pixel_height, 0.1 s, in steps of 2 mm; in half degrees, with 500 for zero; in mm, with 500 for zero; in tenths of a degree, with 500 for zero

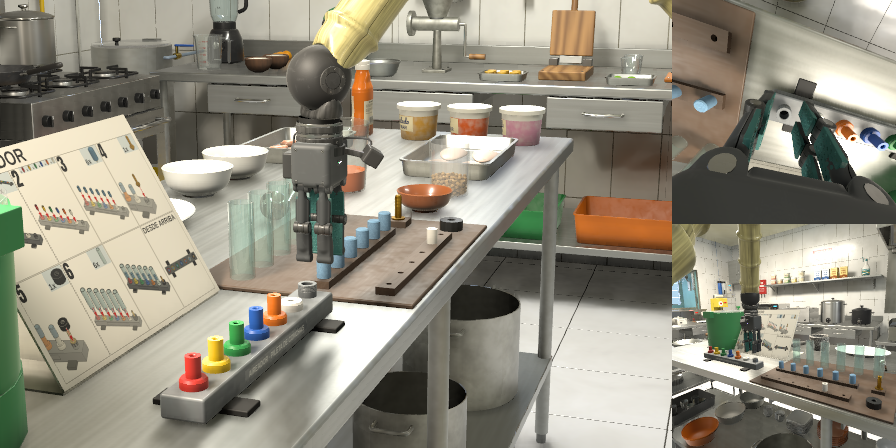R -24 401 1493, 0 100 0, -33 0 -94, 34. Base. Camera 1388, 0 24 97, 100 1 0

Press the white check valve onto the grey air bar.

R338236493501500499500 B500500500
